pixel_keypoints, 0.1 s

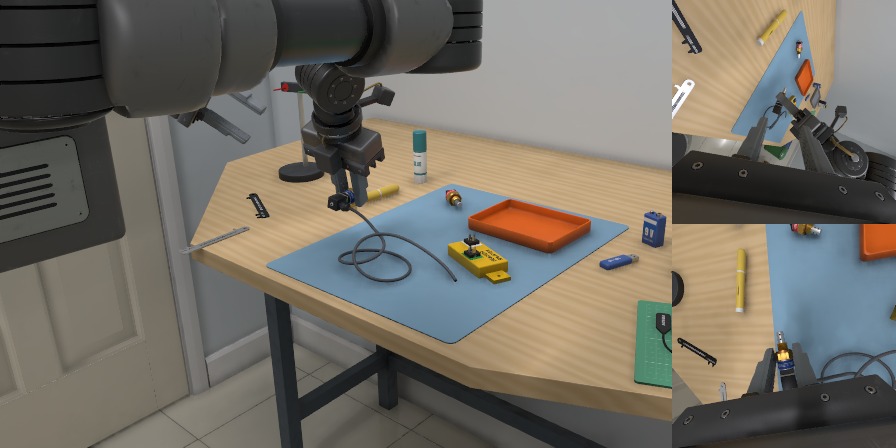R 24 -46 1106, 15 70 70, 79 34 -51, 24. L -131 -154 1109, 83 55 1, 49 -73 -48, 44. Camera 446, -6 -93 -37

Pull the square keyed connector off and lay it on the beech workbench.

R508348507506437502516445513 L359293500434333500415382500
